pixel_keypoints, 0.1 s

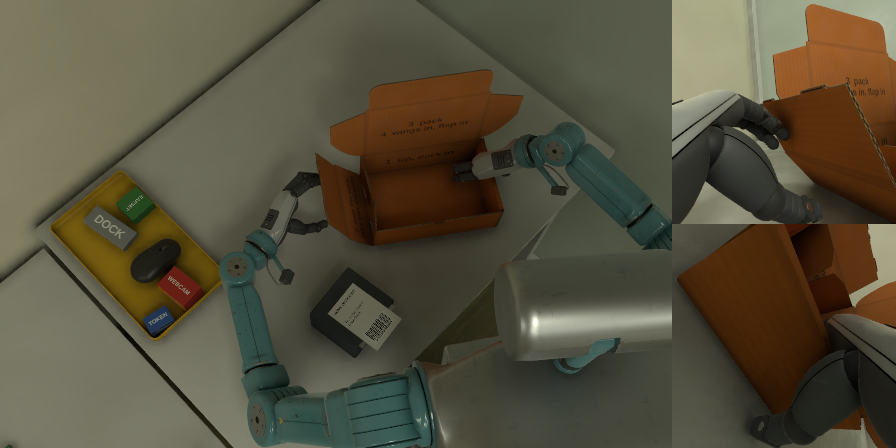R 298 -109 1579, -11 4 99, -98 16 -11, 63, tips 15 11 124, 21 95 125, 4 82 125. L -30 -41 1494, 75 -18 64, 3 97 23, 69, tips 15 -5 125, 21 -88 125, 4 -89 125. Base. Camera 2180, -1 -40 -92

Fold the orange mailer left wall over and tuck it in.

R657415506658420505622429507t500500500i502492500m500500499 L450470490489491502498425492t500500500i500499500m500500500 B500500500
